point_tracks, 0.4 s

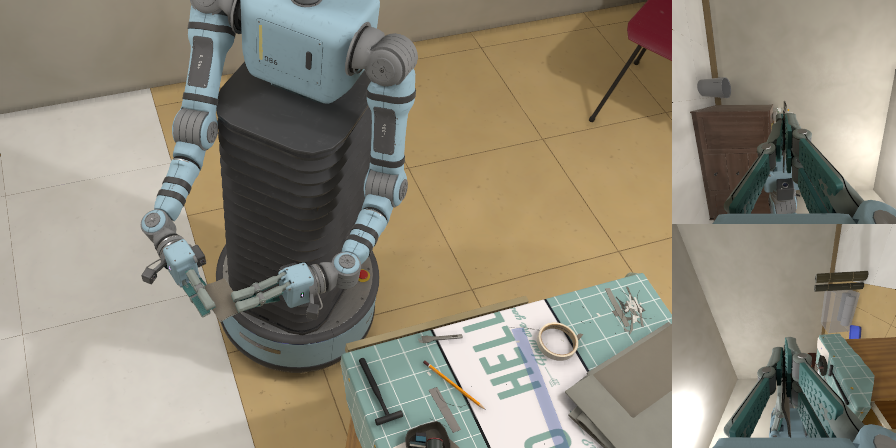R -257 161 1647, 54 67 -51, -1 61 79, 2. L -190 158 1658, -91 26 -33, 10 -63 -77, 2. Camera 1603, 6 -62 -78
0: (180.5, 261.9, 1.708)
1: (206.6, 300.3, 1.638)
2: (207.8, 306.1, 1.655)
10: (296.1, 284.4, 1.697)
11: (241.3, 298.2, 1.649)
12: (241.2, 304.3, 1.666)

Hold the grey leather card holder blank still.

0: (180.3, 261.6, 1.707)
1: (206.5, 300.1, 1.638)
2: (207.6, 305.5, 1.653)
10: (295.6, 284.7, 1.697)
11: (240.8, 295.7, 1.641)
12: (240.8, 308.0, 1.676)
